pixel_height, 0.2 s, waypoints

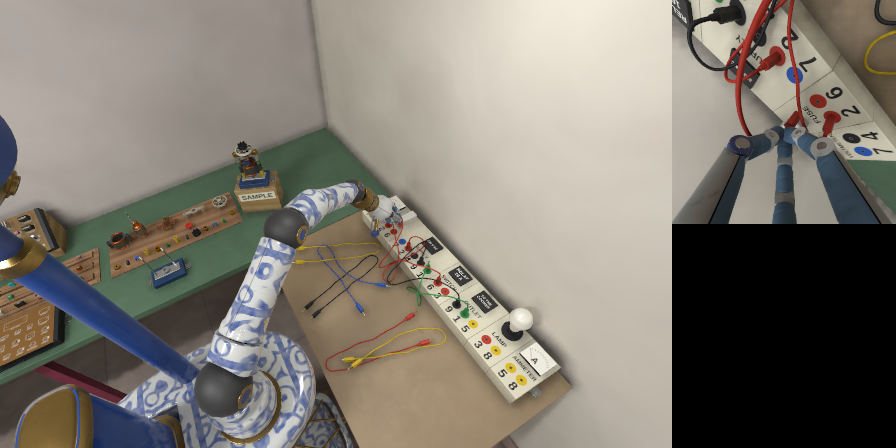R 123 910 772, 58 79 20, -59 23 77, 0, tips 0 -7 148, 4 3 148, -7 5 149. Base. Camera 1052, -8 76 64, 99 10 0

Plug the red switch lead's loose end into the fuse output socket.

R394217140t500507497i493495496m509494495
